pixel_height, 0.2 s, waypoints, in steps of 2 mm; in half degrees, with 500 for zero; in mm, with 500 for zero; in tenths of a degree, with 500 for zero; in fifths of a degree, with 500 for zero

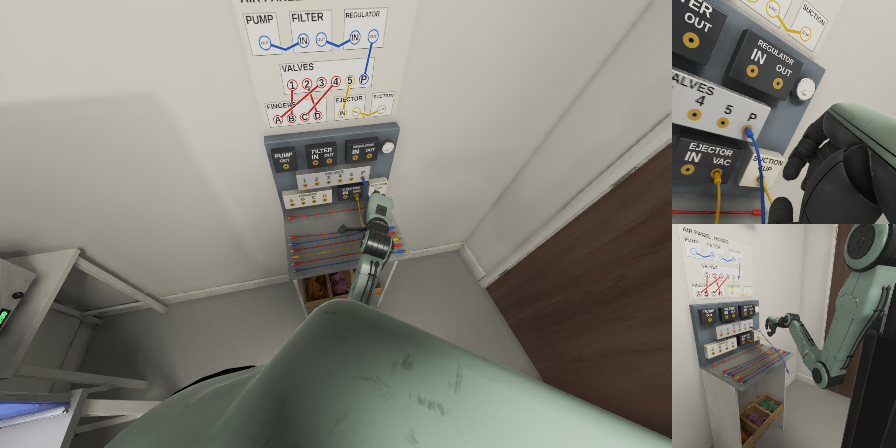R 126 641 566, -2 83 56, 34 -52 78, 10, tips 22 36 128, 24 77 131, 8 53 89, -13 48 80. Base. Head -65 52. Camera 1625, 0 79 62, 100 0 0

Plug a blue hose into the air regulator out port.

R371216490502483487499t500500500i500500500m500500499r500500499 B500500500 E501500
